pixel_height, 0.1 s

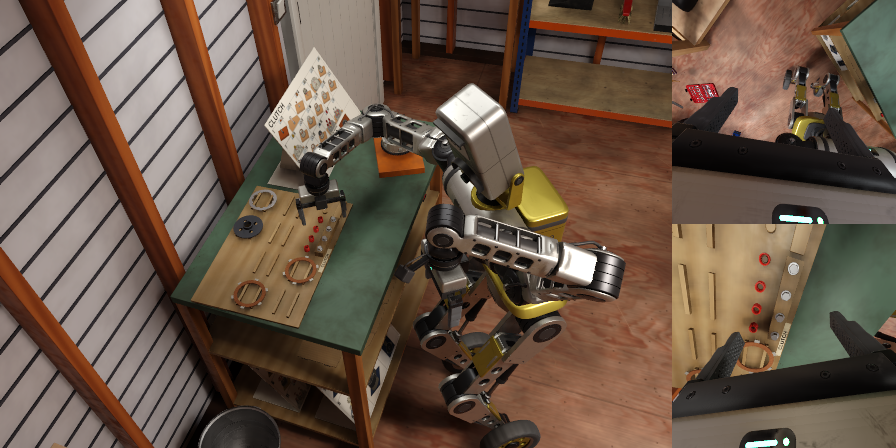R -176 1413 1282, 2 100 0, 99 -2 16, 110. L 102 1061 732, 0 100 0, -26 0 96, 110. Base. Camera 1527, -7 75 66, 100 10 0

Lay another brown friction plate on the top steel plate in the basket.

R313229107501498501500 L441295466500500500500 B500500500
